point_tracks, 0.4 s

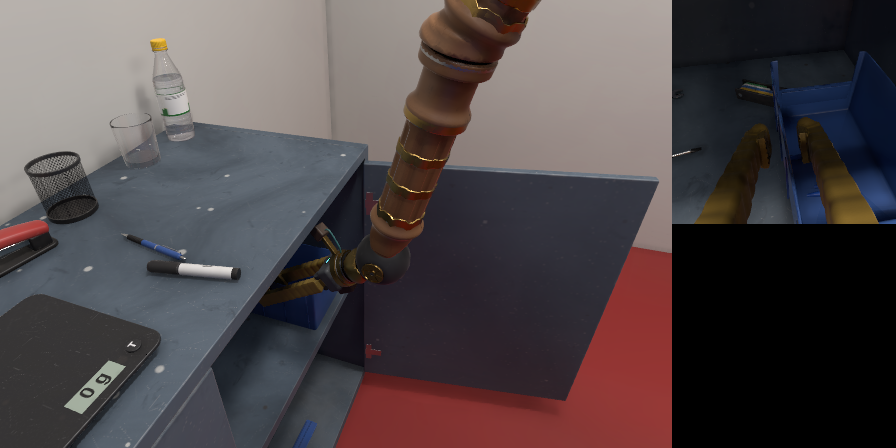R -141 143 990, -70 26 66, 43 -59 68, 31. Camera 1213, -4 -82 -57
0: (307.0, 277.3, 0.911)
1: (265.4, 295.2, 0.973)
2: (277.4, 279.3, 1.008)

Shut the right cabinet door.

0: (329.2, 264.0, 0.865)
1: (284.1, 283.7, 0.928)
2: (296.0, 267.5, 0.962)
